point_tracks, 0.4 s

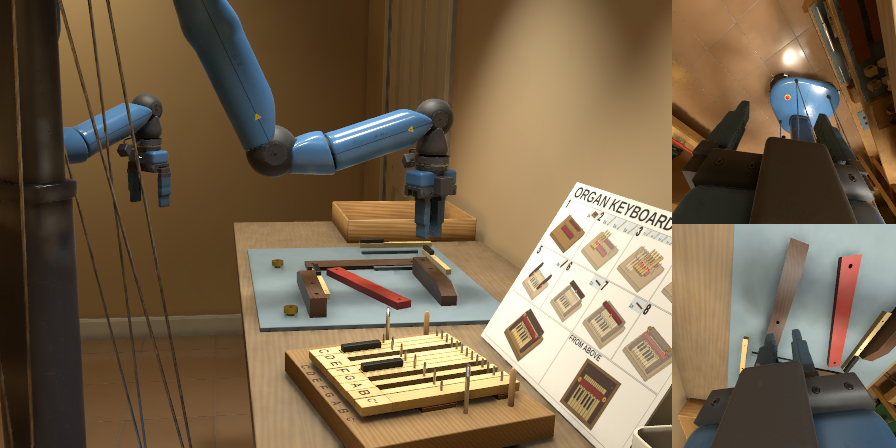R 185 14 1481, -2 98 20, -82 10 -57, 24. L -463 -61 1847, -2 98 21, 82 14 -56, 94. Base. Camera 1300, 2 -98 -21
0: (430.5, 170.4, 1.456)
1: (435.8, 229.0, 1.493)
2: (419.5, 231.4, 1.468)
10: (147.0, 150.2, 1.822)
11: (164.4, 201.2, 1.815)
12: (133.4, 195.6, 1.879)
base: (0.000, 0.000, 0.000)

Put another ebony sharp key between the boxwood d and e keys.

0: (439.9, 165.3, 1.569)
1: (446.7, 220.5, 1.600)
2: (427.9, 221.4, 1.588)
10: (147.0, 150.2, 1.822)
11: (164.4, 201.2, 1.815)
12: (133.3, 195.6, 1.879)
